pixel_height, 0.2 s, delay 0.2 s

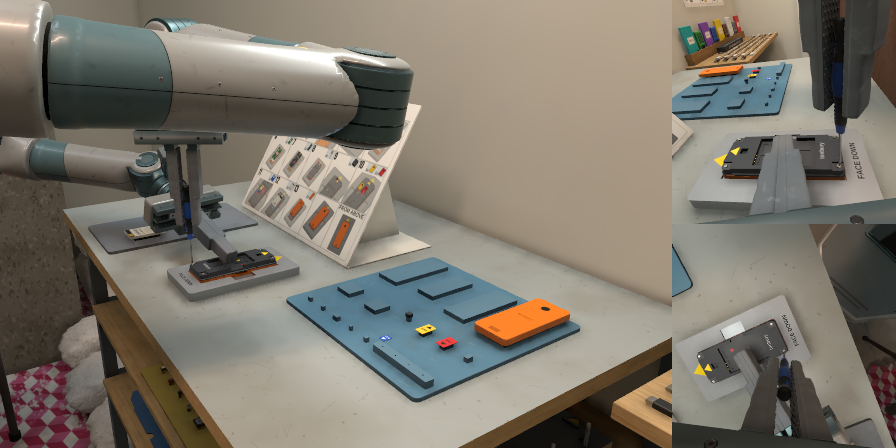R -230 293 875, 0 100 0, -100 0 -1, 13. L -175 363 892, 65 33 -68, -73 0 -69, 0. Base. Camera 402, 0 33 94, 100 0 0

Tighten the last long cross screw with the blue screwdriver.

R189217106501620501488 L227253039 B500500500
